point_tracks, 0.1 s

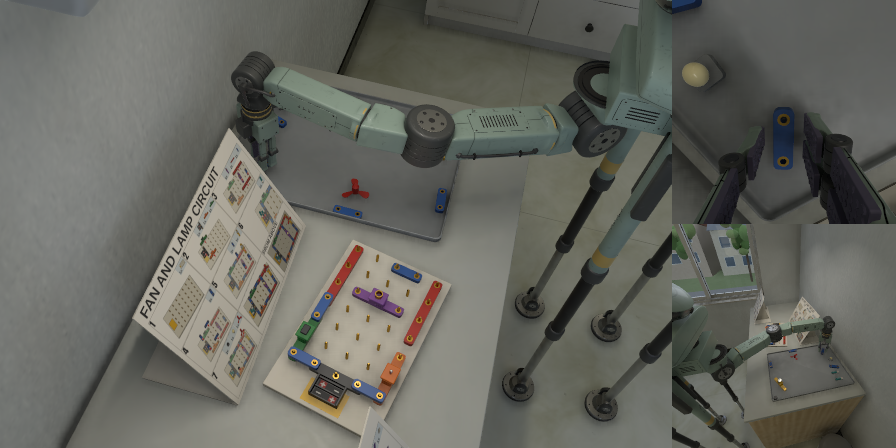R -170 -154 1555, -3 58 82, 63 64 -43, 34. Base. Camera 1227, 3 -58 -82
0: (256.8, 118.0, 1.457)
1: (253.4, 147.9, 1.567)
2: (267.4, 162.2, 1.543)
base: (0.000, 0.000, 0.000)

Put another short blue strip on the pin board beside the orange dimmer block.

0: (256.6, 122.8, 1.467)
1: (253.1, 152.2, 1.576)
2: (267.0, 166.5, 1.553)
